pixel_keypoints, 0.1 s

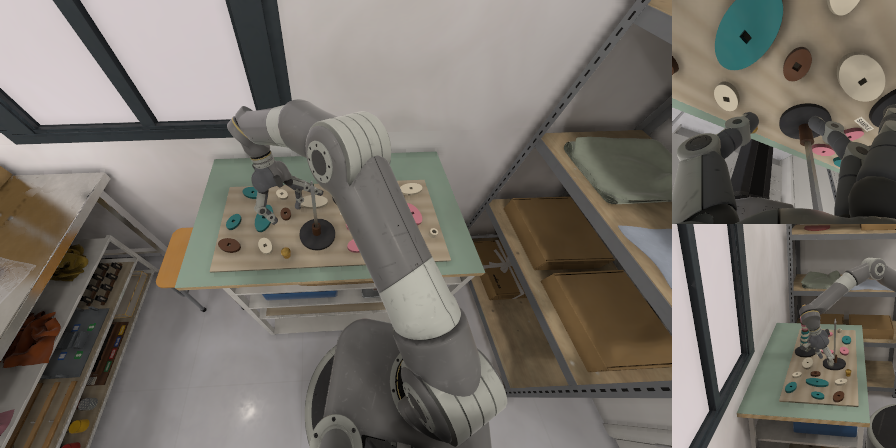R -165 -43 838, 21 73 65, 77 -53 35, 69, tips 0 -47 176, 30 125 157, 0 45 178, -30 125 157. Base. Camera 768, 0 -56 -83

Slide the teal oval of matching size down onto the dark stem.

R426427495421479511451466498t500500500i500500500m500500500r500500500
